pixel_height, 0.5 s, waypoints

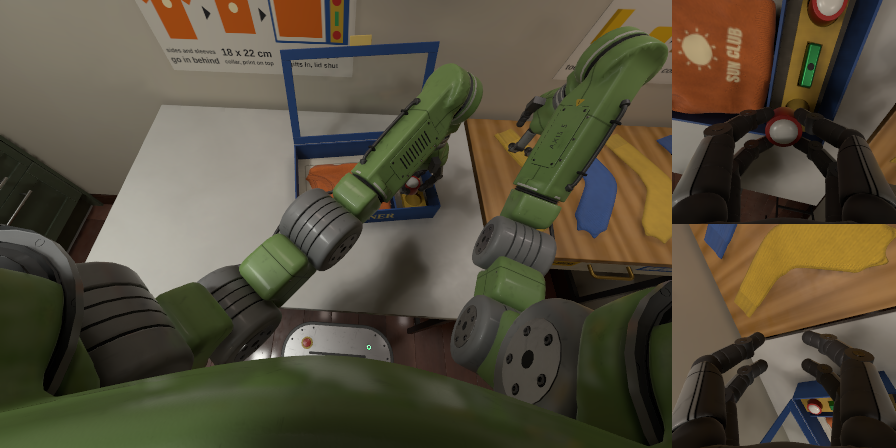R 447 492 471, 14 93 34, -36 37 -85, 41, tips 18 -29 147, 18 28 147, -18 29 147, -18 -28 147. L 187 565 390, 0 100 0, 97 0 26, 21, tips 18 18 146, 18 -19 146, -18 -19 146, -18 18 146. Base. Camera 681, 0 90 44, 100 0 0

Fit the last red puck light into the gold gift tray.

R525135190500500500499t500500500i500500500m500501499r500500500 L419184104500512499486t500491497i501515495m501513495r501486494 B499500500
